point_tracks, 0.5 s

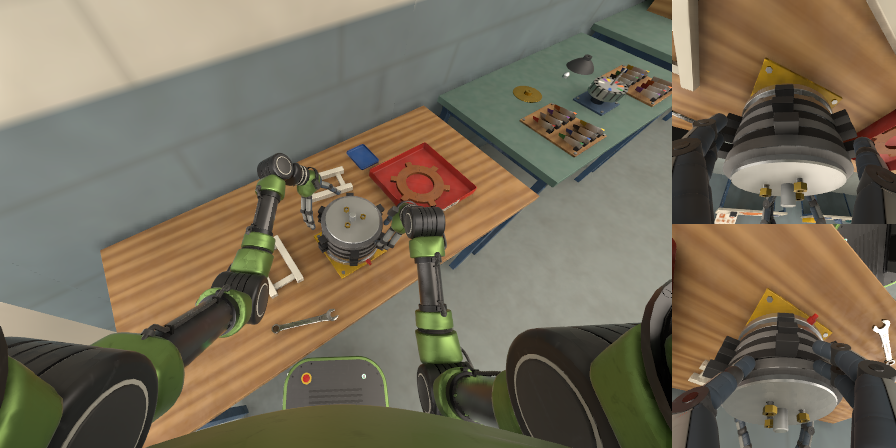R 151 27 856, -33 39 86, -31 82 -49, 63, tips 0 -41 146, 12 39 147, -12 39 146. L -42 -50 912, 36 66 66, 57 -71 40, 126, tips 0 85 141, 12 -69 147, -12 -74 147. Base. Camera 1718, 0 -52 -85
0: (404.1, 215.7, 0.752)
1: (386.1, 220.8, 0.876)
2: (380.4, 242.7, 0.836)
3: (0.000, -0.041, 0.146)
4: (0.012, 0.039, 0.147)
5: (-0.012, 0.039, 0.146)
10: (307.0, 180.7, 0.833)
11: (335.0, 193.4, 0.941)
12: (309.1, 223.7, 0.883)
13: (0.000, 0.085, 0.141)
14: (0.012, -0.069, 0.147)
15: (-0.012, -0.074, 0.147)
base: (0.000, 0.000, 0.000)

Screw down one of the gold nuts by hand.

0: (417.7, 212.9, 0.719)
1: (399.1, 218.7, 0.843)
2: (392.2, 240.9, 0.804)
3: (0.000, -0.040, 0.145)
10: (304.9, 169.1, 0.794)
11: (334.0, 185.4, 0.902)
12: (304.4, 214.7, 0.844)
13: (0.000, 0.076, 0.146)
14: (0.012, -0.074, 0.146)
15: (-0.012, -0.075, 0.147)
